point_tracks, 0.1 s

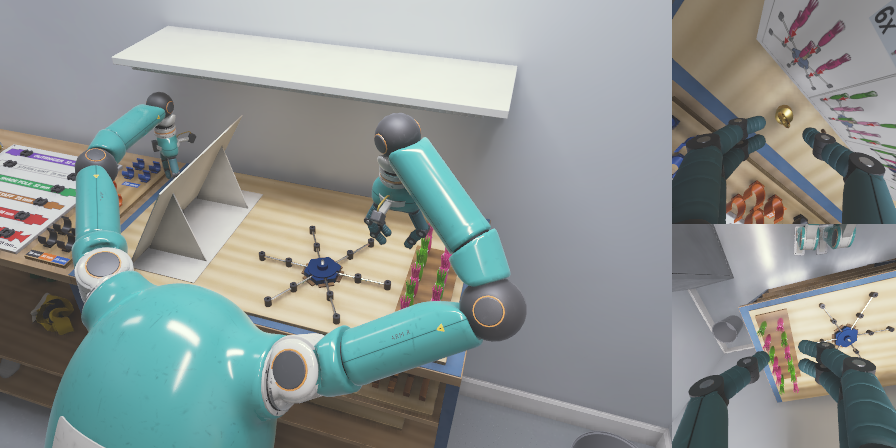R 114 25 1032, 7 70 71, -88 -29 37, 31, tips 0 -25 145, 12 24 147, -12 23 147. L -483 -138 1645, -1 80 61, 45 55 -71, 40, tips 0 29 145, 12 -28 146, -12 -28 146. Base. Camera 975, 0 -80 -60
0: (396.1, 189.1, 0.947)
1: (408.3, 240.7, 1.023)
2: (383.1, 232.5, 1.042)
3: (0.000, -0.025, 0.145)
4: (0.012, 0.024, 0.147)
5: (-0.012, 0.023, 0.147)
10: (166.4, 141.3, 1.572)
11: (175.8, 181.8, 1.624)
12: (171.1, 172.1, 1.666)
13: (0.000, 0.029, 0.145)
14: (0.012, -0.028, 0.146)
15: (-0.012, -0.028, 0.146)
base: (0.000, 0.000, 0.000)

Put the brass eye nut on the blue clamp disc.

0: (396.2, 189.1, 0.947)
1: (408.3, 240.7, 1.023)
2: (383.3, 232.6, 1.042)
3: (0.000, -0.024, 0.146)
10: (167.3, 144.6, 1.577)
11: (176.7, 184.8, 1.629)
12: (171.9, 175.0, 1.671)
